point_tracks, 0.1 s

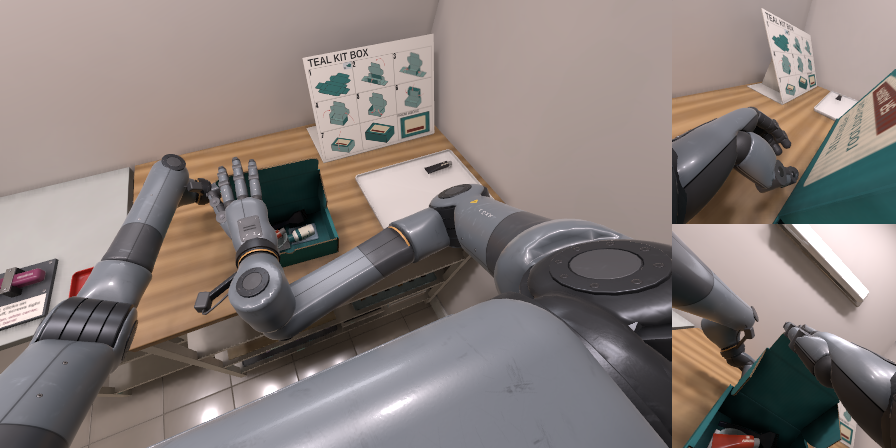R -177 -10 545, -19 -6 98, -24 -97 -10, 31, tips 58 103 74, 34 144 94, 6 156 98, -22 146 95. L -201 -56 747, 72 56 41, -32 79 -52, 29, tips 17 -24 124, 26 -69 125, 6 -69 125, -15 -70 121. Base. Camera 1498, 0 -55 -84
0: (236.7, 220.7, 0.427)
1: (249.8, 230.0, 0.547)
2: (242.9, 205.5, 0.542)
3: (0.058, 0.103, 0.074)
4: (0.034, 0.144, 0.094)
5: (0.006, 0.156, 0.098)
6: (-0.022, 0.146, 0.095)
10: (222.2, 174.7, 0.698)
11: (257.2, 209.2, 0.735)
12: (265.4, 195.7, 0.760)
13: (0.017, -0.024, 0.124)
14: (0.026, -0.069, 0.125)
15: (0.006, -0.069, 0.125)
16: (-0.015, -0.070, 0.121)
base: (0.000, 0.000, 0.000)

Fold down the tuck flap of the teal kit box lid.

0: (243.7, 236.5, 0.454)
1: (252.6, 232.8, 0.573)
2: (247.5, 216.1, 0.566)
4: (0.034, 0.142, 0.098)
5: (0.006, 0.154, 0.100)
6: (-0.022, 0.144, 0.097)
10: (222.2, 174.6, 0.699)
11: (257.1, 209.1, 0.736)
12: (265.3, 195.6, 0.761)
14: (0.026, -0.070, 0.124)
16: (-0.015, -0.070, 0.120)
